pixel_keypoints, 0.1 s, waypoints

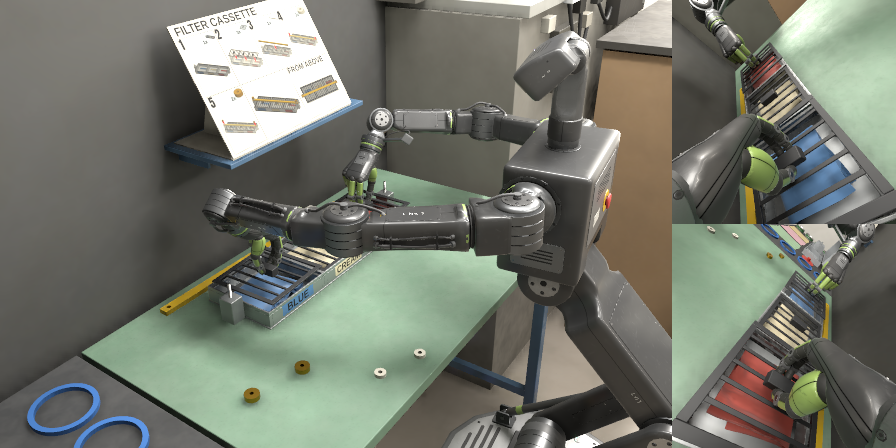R 78 -62 1842, 5 89 46, -61 39 -69, 18, tips 15 32 124, 23 65 125, 6 65 124, -10 43 56, -22 42 51. L -161 99 1572, 3 88 47, -59 39 -70, 18, tips 15 -31 124, 24 -64 125, 6 -64 125, -10 -43 56, -22 -42 51. Base. Camera 915, -5 -88 -48

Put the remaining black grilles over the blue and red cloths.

R524403502527462499522467505t500507499i500497499m500497499r500500500l501499501 L425492503425563506432556500t500493498i499504499m500505498r500500500l501501501 B500500500
